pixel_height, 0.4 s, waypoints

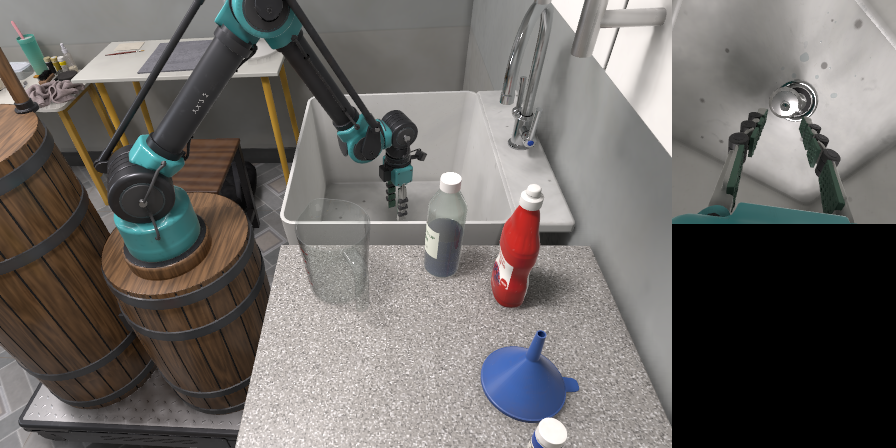R 107 867 991, -1 100 0, 36 1 -93, 50. Camera 961, -5 68 73, 100 7 0

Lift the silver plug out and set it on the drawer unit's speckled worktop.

R395213069
